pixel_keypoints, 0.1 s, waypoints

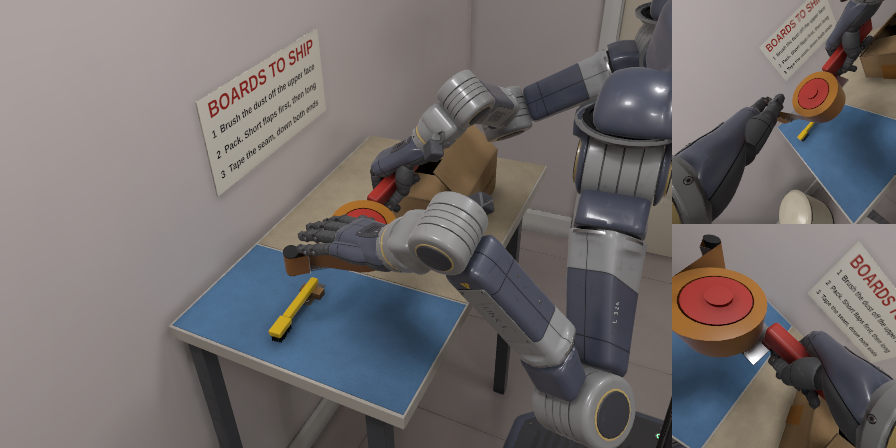R 102 -28 1108, 7 82 57, -94 -13 31, 0, tips 46 66 104, 20 41 115, 6 29 80, -15 15 72, -21 24 82. L 39 76 877, -8 68 73, 64 60 -48, 29, tips 55 -104 74, 27 -143 97, 4 -154 102, -17 -145 98, -39 -121 88. Base. Camera 788, -9 -82 -57

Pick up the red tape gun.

R570341520570429526559427524t497507496i500496497m500500497r498498495l507502500 L538491500540598498514562501t501500500i500500500m500501499r500501500l499498497 B500500500
